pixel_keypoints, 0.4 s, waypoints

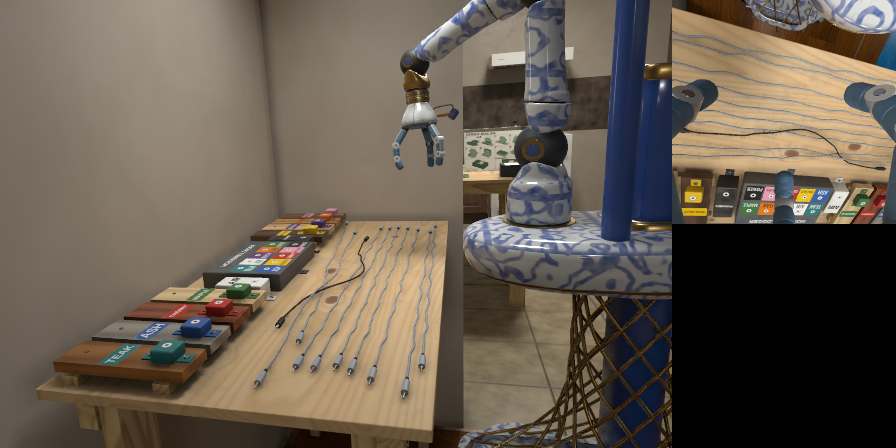R 225 -160 1215, 10 99 8, -49 12 -86, 104, tips 0 -63 147, 50 29 147, -51 29 147. Base. Camera 395, -6 -97 -23

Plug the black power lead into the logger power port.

R558366454572439432552437457t500513500i485491496m515491496 B500500500
